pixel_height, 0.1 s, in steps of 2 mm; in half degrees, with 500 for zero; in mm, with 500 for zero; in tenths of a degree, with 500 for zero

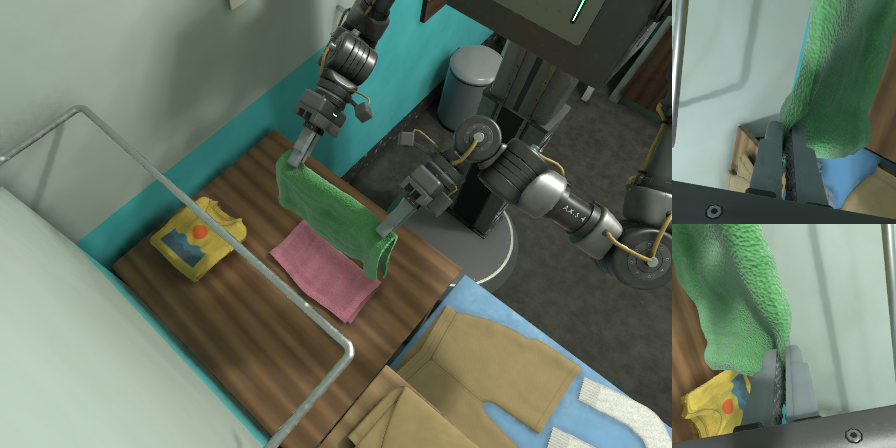R -88 700 497, -50 50 -71, -35 -87 -36, 5. L 71 699 350, -69 49 -53, 34 87 36, 5. Base. Camera 1882, -2 89 46, 100 2 0

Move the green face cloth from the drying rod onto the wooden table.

R297164578504500498495 L383231578503500497495 B500500500
